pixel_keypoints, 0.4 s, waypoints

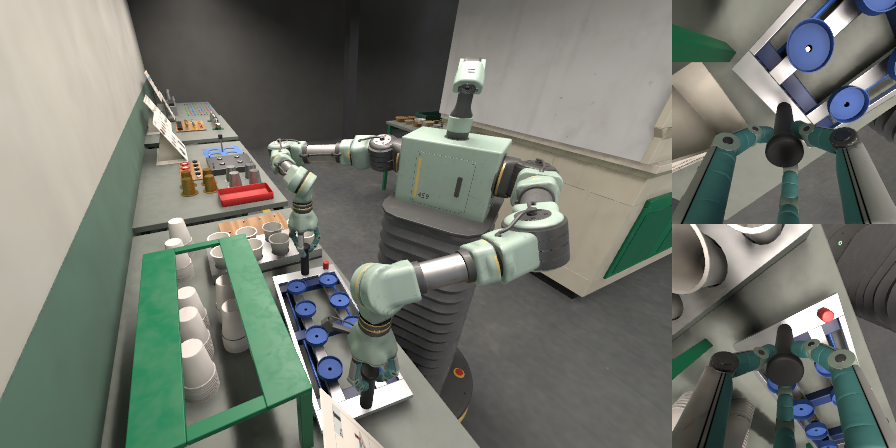R -105 86 1012, -2 87 50, 81 31 -50, 22, tips 0 -18 146, 19 6 146, -15 11 146. L 65 311 630, -3 87 49, -18 -49 85, 22, tips 0 17 146, 10 -15 145, -21 -2 146. Base. Camera 708, 2 -87 -49

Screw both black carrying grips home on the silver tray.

R466490498462533501473542496t500493500i506504500m494503500 L537664497529709503535743490t500507500i507497500m495495500 B500500500
